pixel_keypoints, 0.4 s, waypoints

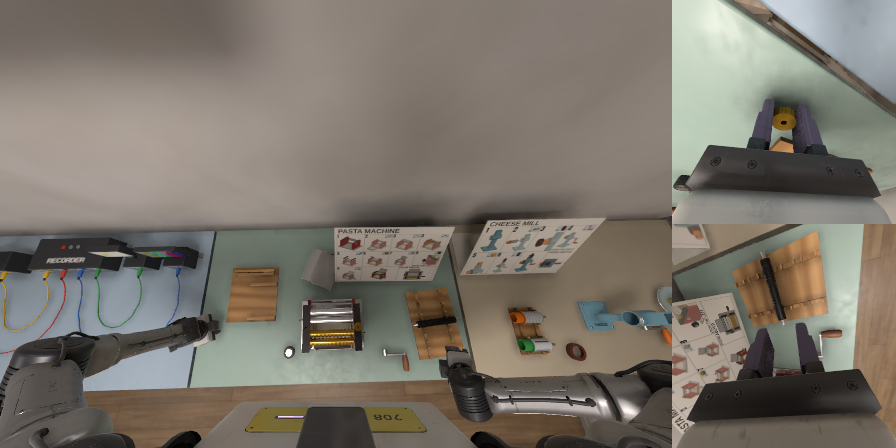R 351 399 672, 28 8 96, 2 100 -9, 30. L -486 415 890, 0 36 93, -37 -87 34, 26. Base. Head 0 69. Camera 1876, 0 -36 -93

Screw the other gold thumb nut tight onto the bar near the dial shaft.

R626731500 L357659476375650474376659484 B500500500 E501500
